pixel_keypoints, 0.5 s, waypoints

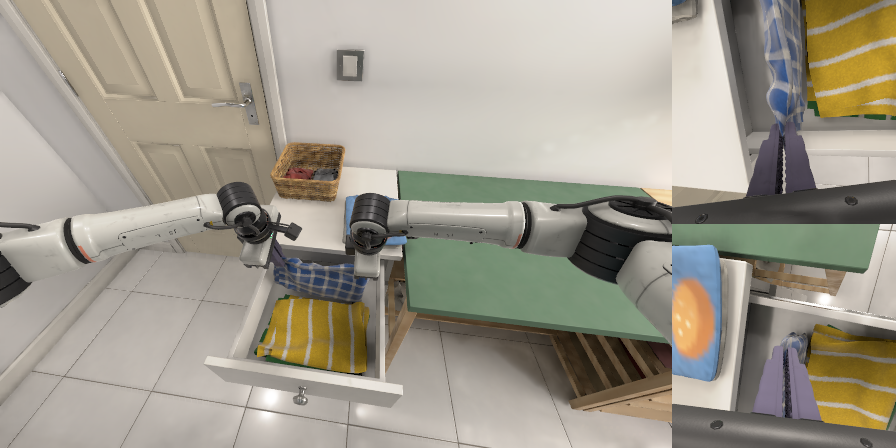R 74 114 624, 7 49 87, -10 87 -48, 4. L -148 95 641, 6 49 87, -10 87 -48, 4. Base. Head 0 45. Camera 1341, 0 -71 -71

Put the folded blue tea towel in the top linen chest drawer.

R530543509528565505528575511 L430530511443562512444553506 B500500500 E500500
